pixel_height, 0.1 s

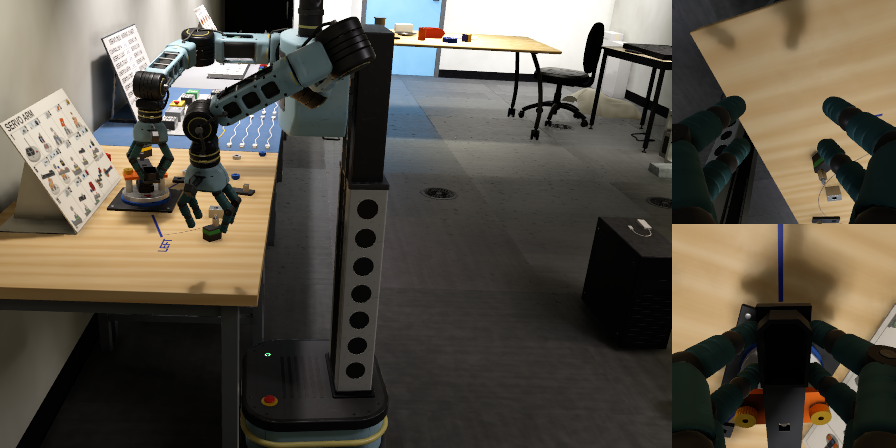R -445 558 1689, -4 100 -1, -92 -4 -39, 30, tips 18 -23 130, 19 23 131, -19 23 131, -19 -23 131. L -231 538 1333, 4 98 17, -97 0 23, 54, tips 19 35 131, 19 -35 131, -19 -35 131, -19 35 131. Base. Camera 674, 2 37 93, 100 -6 0

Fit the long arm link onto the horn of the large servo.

R149175105500500500485t500519494i500470486m500471486r500530487 L210219136500500500501t500499500i500500500m500500500r500500500
